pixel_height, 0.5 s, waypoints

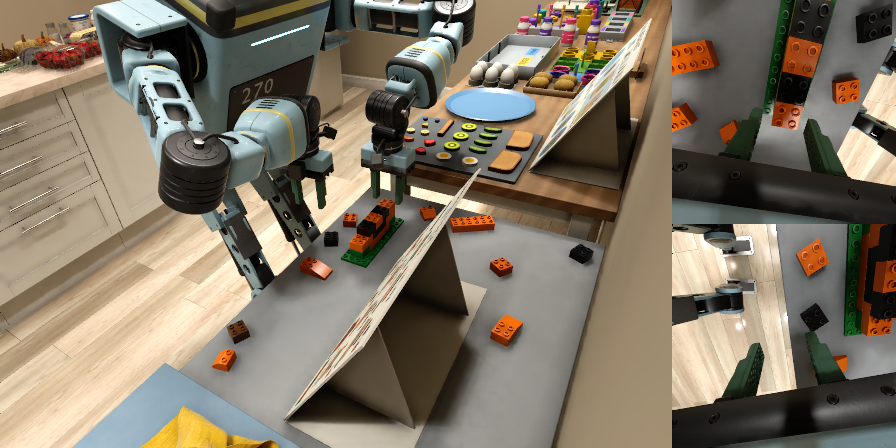R -100 549 867, 0 100 0, 89 0 -46, 48. L 76 567 893, -1 100 0, -84 -1 54, 48. Base. Camera 652, -4 58 81, 100 8 0

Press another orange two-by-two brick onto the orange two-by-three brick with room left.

R346200069500464500500 L439193090499571500500
